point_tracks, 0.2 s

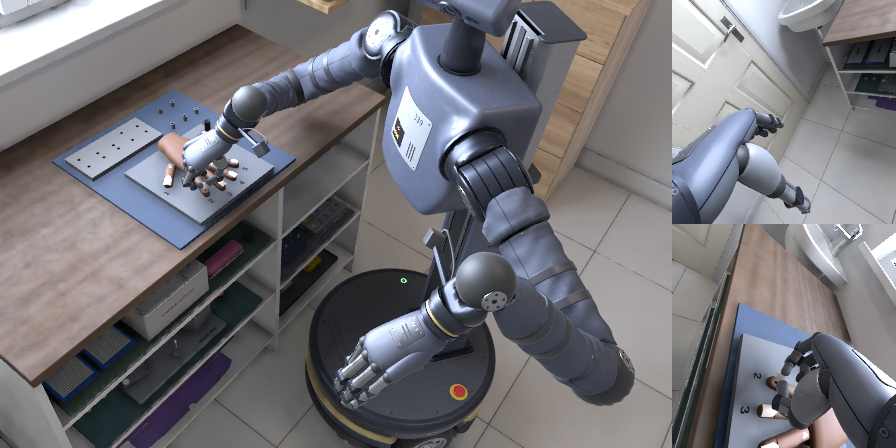R -288 -82 1406, -16 61 78, -87 29 -40, 2, tips 18 34 106, 19 56 108, 6 44 65, -10 42 57, -22 41 52. L 63 211 912, -8 68 73, 95 -17 27, 96, tips 15 12 123, 21 -106 124, 4 -106 125, -13 -107 122, -28 -104 102. Base. Camera 1032, 8 -68 -73
0: (202.7, 146.5, 1.313)
1: (207.3, 184.0, 1.410)
2: (197.9, 186.6, 1.401)
3: (0.018, 0.034, 0.106)
4: (0.019, 0.056, 0.108)
5: (0.006, 0.044, 0.065)
6: (-0.010, 0.042, 0.057)
7: (-0.022, 0.041, 0.052)
10: (392.3, 324.1, 0.825)
11: (417.1, 363.1, 0.928)
12: (340.7, 382.4, 0.896)
13: (0.015, 0.012, 0.123)
14: (0.021, -0.106, 0.124)
15: (0.004, -0.106, 0.125)
16: (-0.013, -0.107, 0.122)
17: (-0.028, -0.104, 0.102)
base: (0.000, 0.000, 0.000)

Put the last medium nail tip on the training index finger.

0: (202.8, 148.8, 1.317)
1: (207.1, 186.1, 1.414)
2: (198.4, 188.5, 1.406)
3: (0.019, 0.037, 0.104)
4: (0.020, 0.051, 0.105)
5: (0.006, 0.044, 0.064)
6: (-0.010, 0.041, 0.058)
7: (-0.021, 0.041, 0.053)
10: (392.2, 324.3, 0.825)
11: (417.1, 363.3, 0.928)
12: (340.6, 382.6, 0.896)
